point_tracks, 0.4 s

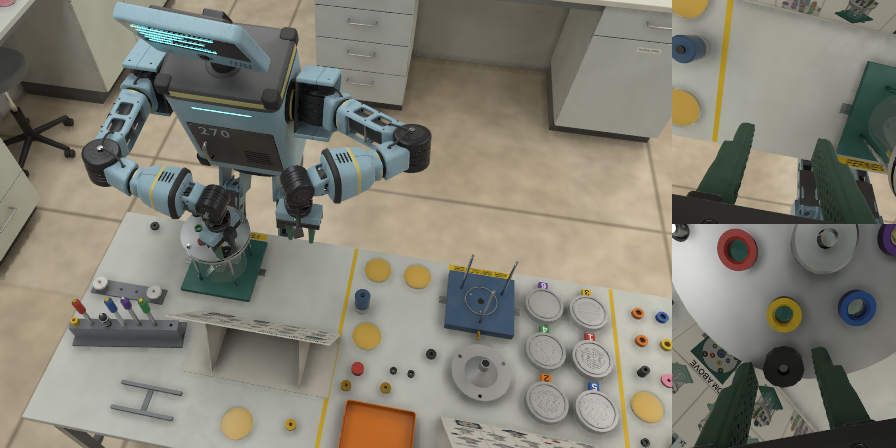R -309 70 1582, 0 59 81, 54 -68 50, 42. L -92 32 1491, 0 59 81, -98 -16 12, 45. Base. Camera 1539, 0 -59 -81
0: (217.7, 222.5, 1.485)
1: (217.6, 255.6, 1.566)
2: (231.8, 240.1, 1.597)
10: (298.0, 207.4, 1.395)
11: (288.3, 233.2, 1.495)
12: (312.2, 237.3, 1.487)
base: (0.000, 0.000, 0.000)

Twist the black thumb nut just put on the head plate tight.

0: (217.8, 223.1, 1.487)
1: (220.4, 253.2, 1.574)
2: (229.3, 243.4, 1.593)
10: (297.9, 207.3, 1.394)
11: (288.3, 233.2, 1.495)
12: (312.1, 237.3, 1.487)
